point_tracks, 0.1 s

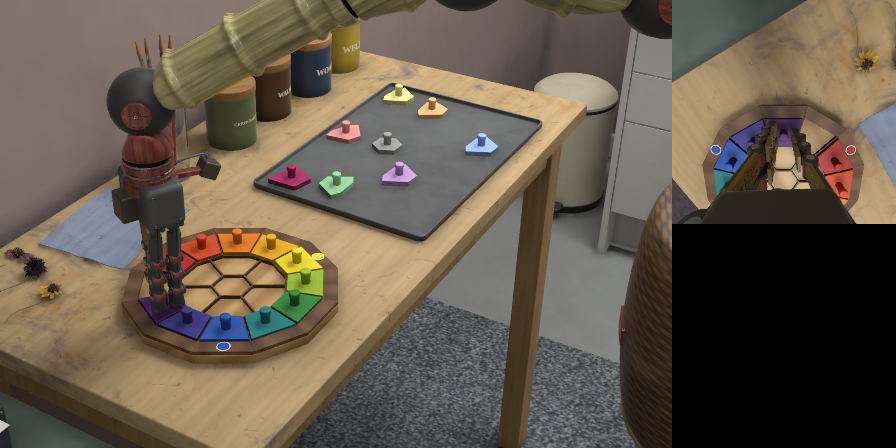R -233 89 1414, 0 85 53, -54 -45 71, 21. Base. Camera 1721, 0 -85 -53
0: (152.6, 212.9, 1.350)
1: (167.3, 297.1, 1.399)
2: (154.2, 282.0, 1.428)
base: (0.000, 0.000, 0.000)

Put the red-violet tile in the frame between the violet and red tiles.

0: (152.5, 213.0, 1.350)
1: (168.3, 298.6, 1.396)
2: (152.8, 280.7, 1.431)
